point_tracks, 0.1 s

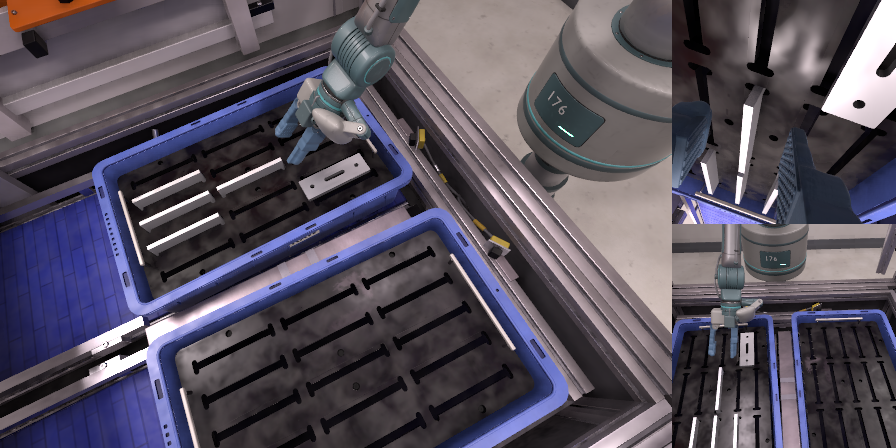R -84 -139 698, -51 50 70, 45 85 -28, 51. Camera 1460, -4 -41 -91
0: (322.1, 112.3, 0.614)
1: (287.0, 141.4, 0.708)
2: (301.3, 168.8, 0.688)

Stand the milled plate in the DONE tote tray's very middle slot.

0: (340.3, 111.7, 0.595)
1: (308.0, 137.7, 0.703)
2: (326.7, 171.2, 0.681)
